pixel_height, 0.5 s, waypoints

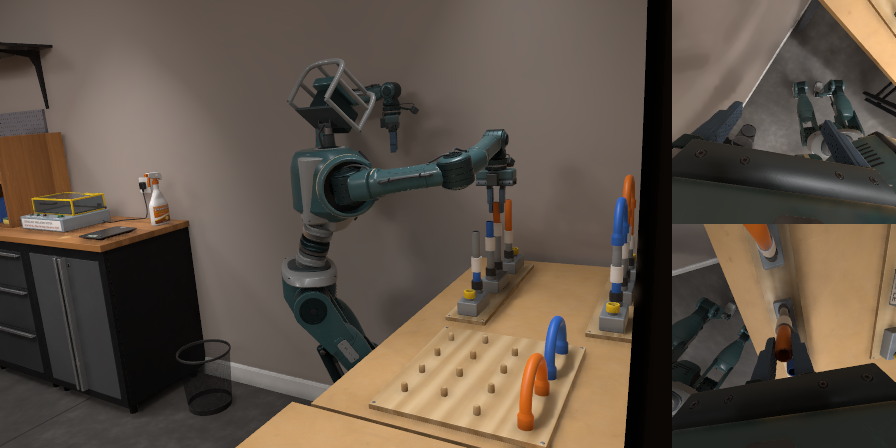R 463 346 1681, 0 100 -1, 85 0 -52, 20. L 204 174 2105, 0 100 -1, -14 -1 -99, 110. Base. Camera 585, -2 21 98, 100 8 0

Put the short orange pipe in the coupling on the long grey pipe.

R496212225500500500480 L393147412 B500500500
